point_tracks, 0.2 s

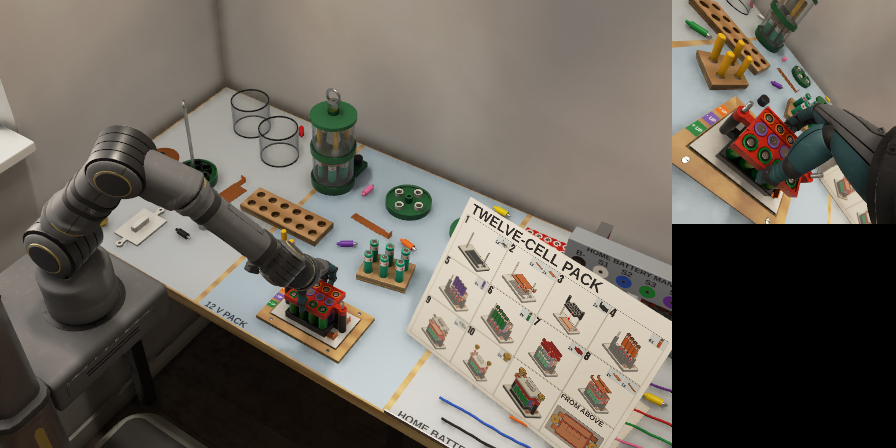R -41 134 1497, 0 72 69, 56 -58 59, 66, tips 13 0 105, 17 78 106, 3 79 105. Base. Camera 2029, 0 -72 -69
0: (312.2, 249.4, 1.414)
1: (300.6, 307.3, 1.472)
2: (326.4, 279.0, 1.523)
3: (0.013, 0.000, 0.105)
4: (0.017, 0.078, 0.106)
5: (0.003, 0.079, 0.105)
base: (0.000, 0.000, 0.000)

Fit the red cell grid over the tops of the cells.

0: (312.1, 249.6, 1.415)
1: (299.6, 308.4, 1.471)
2: (327.1, 278.2, 1.526)
3: (0.013, -0.003, 0.105)
4: (0.017, 0.082, 0.105)
5: (0.003, 0.082, 0.105)
